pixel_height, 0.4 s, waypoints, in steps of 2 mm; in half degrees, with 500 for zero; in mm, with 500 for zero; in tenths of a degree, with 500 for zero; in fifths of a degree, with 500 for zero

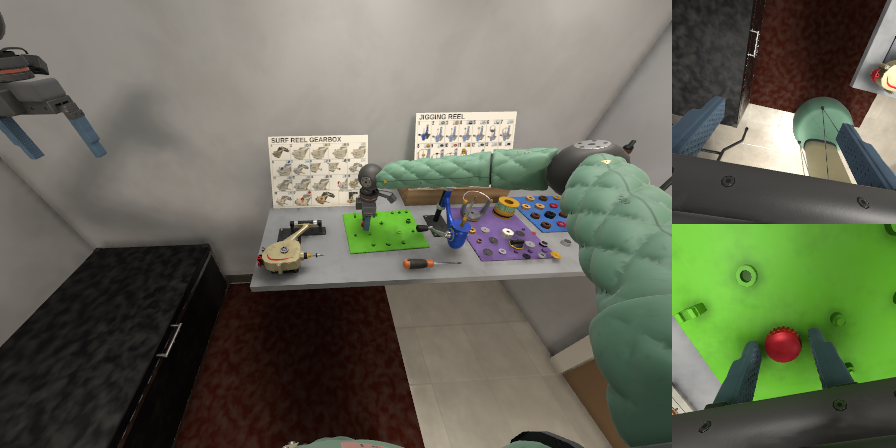R 119 602 693, 0 100 0, -2 0 -100, 47. L -534 192 438, 0 100 0, 100 0 7, 110. Base. Head -4 41. Camera 1425, 0 66 75, 100 0 0

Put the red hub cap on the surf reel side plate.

R365222411500500500457 L065150616500500500500 B500500500
